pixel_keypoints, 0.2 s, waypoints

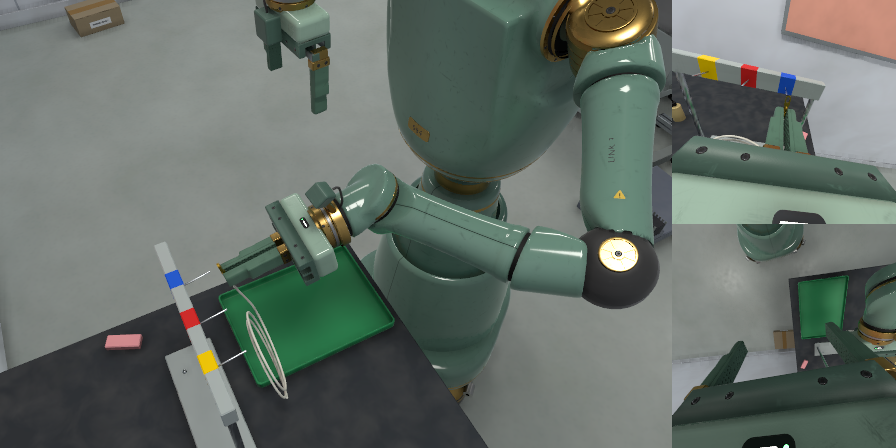R -56 -199 793, 0 65 76, 55 63 -55, 110. L -130 60 717, -88 45 -16, -44 -67 60, 4. Camera 813, 0 -65 -76

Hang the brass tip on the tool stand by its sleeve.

R454164500 L480506499393562497398578501
